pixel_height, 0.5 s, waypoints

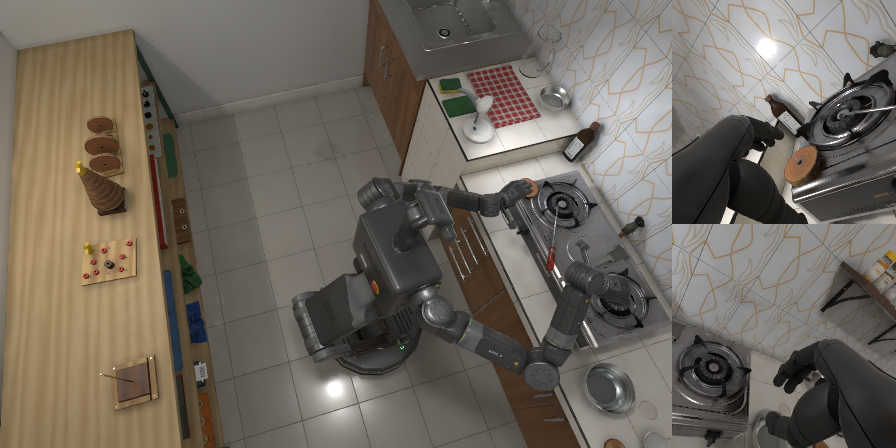R 813 1244 368, 26 97 -1, 96 -26 -5, 28, tips 15 25 124, 24 68 125, 6 68 125, -10 40 66, -22 39 60. L 719 1480 815, 38 87 31, -76 49 -44, 96, tips 15 12 123, 21 -106 124, 4 -106 125, -12 -107 122, -28 -101 104. Base. Camera 1642, 1 90 43, 100 -1 0

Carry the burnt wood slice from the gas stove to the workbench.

R605291398500500500499t500500500i500500500m500500499r500500501l500500500 L521189168463478501500t500500501i500500500m500501500r500501500l500497499
